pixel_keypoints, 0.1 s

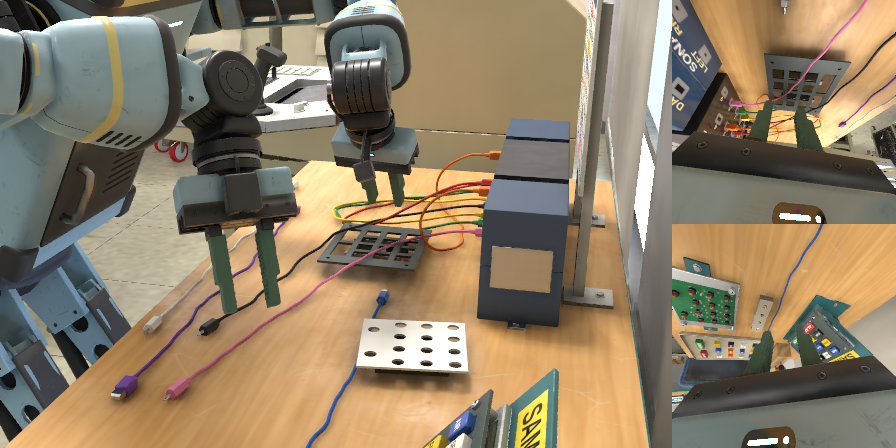R -83 71 865, 18 97 -16, 94 -12 32, 32. L 73 -43 1322, 19 66 72, -92 -14 37, 31. Base. Camera 528, 0 -94 -33

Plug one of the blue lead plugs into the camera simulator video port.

R395430500 L533393466527480468561486470 B500500500
